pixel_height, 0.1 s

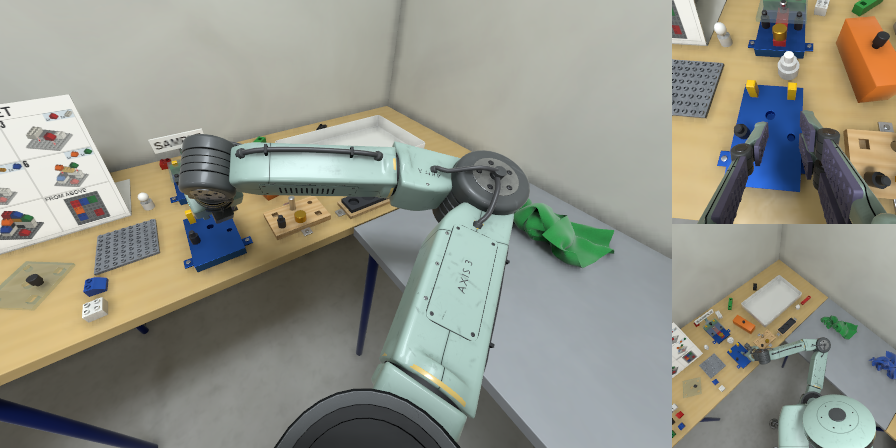R -258 381 432, -38 76 53, 82 1 57, 34. Base. Camera 485, 0 70 71, 100 0 0

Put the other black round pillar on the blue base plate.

R242203106500516499500 B500500500
